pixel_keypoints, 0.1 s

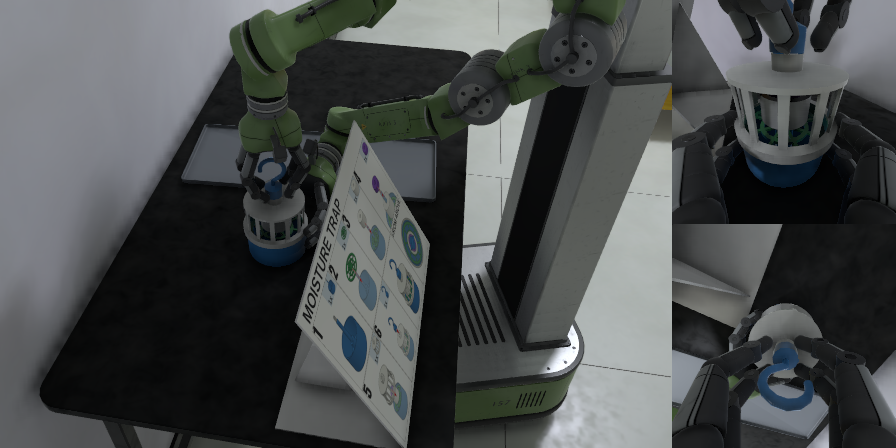R -101 -62 1055, -1 72 69, -96 20 -21, 23, tips 19 -19 147, 18 19 146, -18 19 147, -18 -19 146. L -96 1 1131, -46 74 -49, -88 -33 33, 103, tips 19 61 147, 18 -58 147, -18 -54 147, -18 55 147. Base. Camera 823, 1 -72 -69

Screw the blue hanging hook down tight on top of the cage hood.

R433353500447434506428452494t500500500i500500500m500500500r500500500 L477427500419485498471515502t500488501i500523501m500522500r500478500 B500500500
